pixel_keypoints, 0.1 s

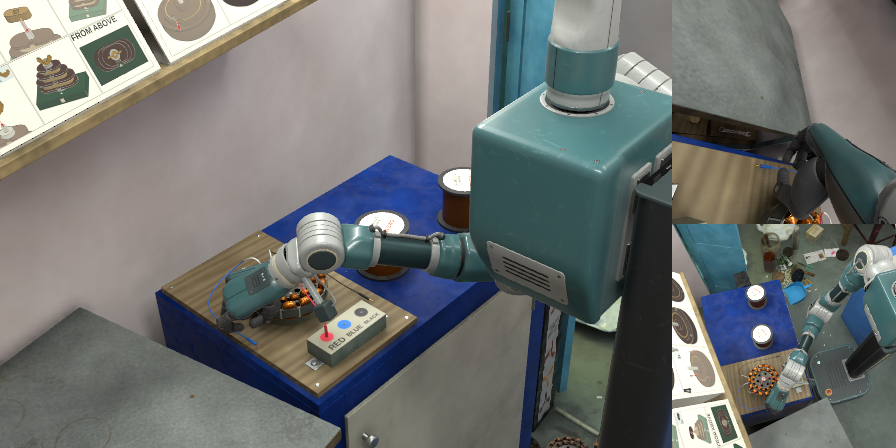R -147 169 1448, -15 57 81, -94 17 -30, 1, tips 17 35 106, 18 59 108, 6 44 74, -10 40 66, -21 39 59. Base. Camera 969, -5 -83 -56

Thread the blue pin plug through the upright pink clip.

R415598502416652501403656501t500500500i500500500m500500500r500500499l500500500 B500500500
